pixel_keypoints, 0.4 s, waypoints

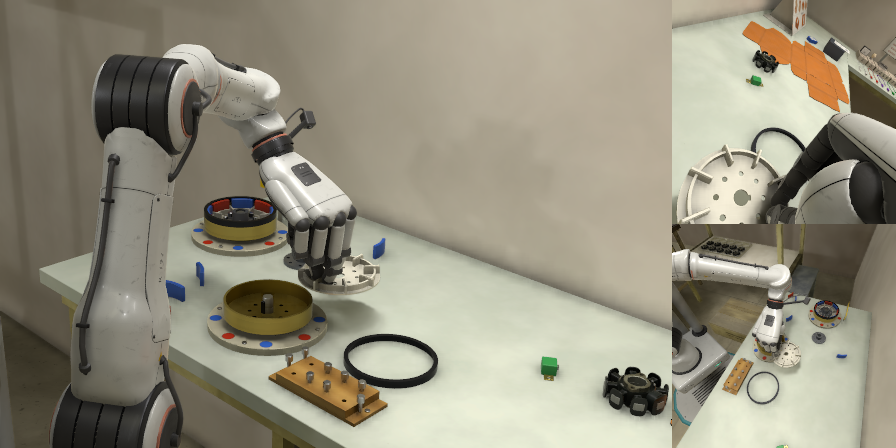R -20 76 1415, 1 92 40, 73 27 -63, 0, tips 21 57 176, 24 75 177, 9 64 89, -14 60 80, -31 60 72. Base. Camera 1544, 4 -93 -37

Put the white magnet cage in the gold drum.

R436468493435572493441579491t505537483i507466482m500500500r500500500l501500500
